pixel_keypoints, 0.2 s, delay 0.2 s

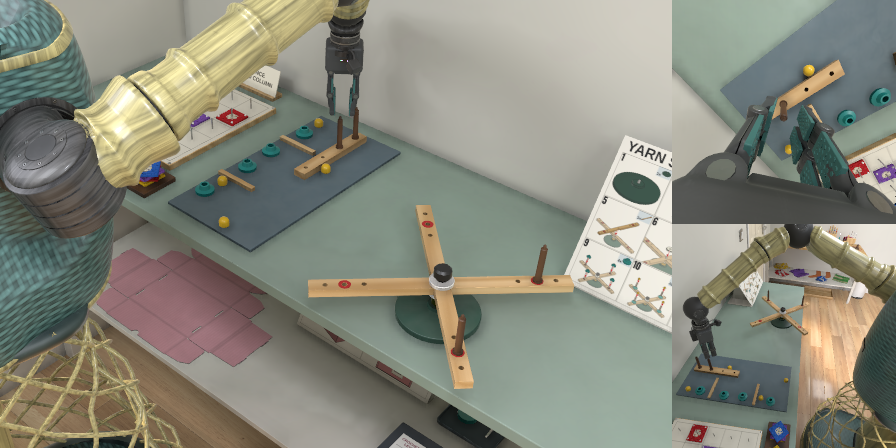R 14 -269 1961, -3 80 59, -100 -3 -1, 30. Base. Camera 1109, 2 -80 -60

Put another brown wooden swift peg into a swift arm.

R506248509515321509493320509 B500500500
